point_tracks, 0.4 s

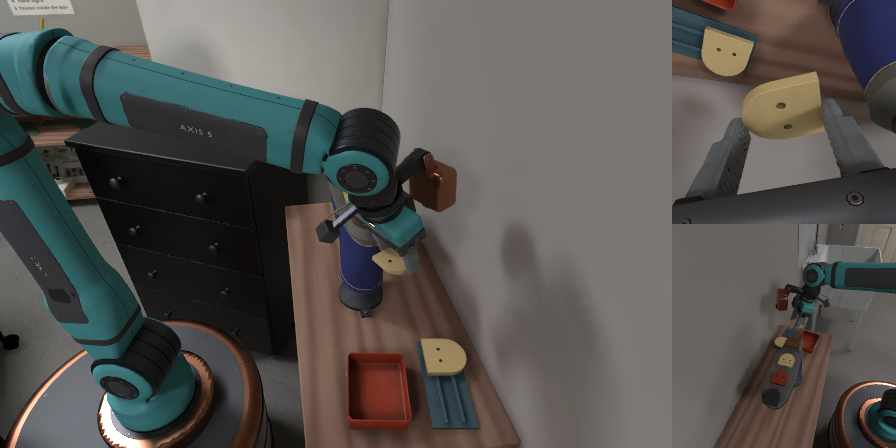R 101 50 658, 30 61 73, -58 -49 65, 56. Camera 672, 0 -79 -61
0: (380.7, 206.3, 0.570)
1: (413.6, 266.7, 0.633)
2: (381.8, 241.5, 0.682)

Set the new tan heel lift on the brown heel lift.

0: (350.8, 138.5, 0.614)
1: (380.9, 207.0, 0.664)
2: (369.0, 186.1, 0.715)
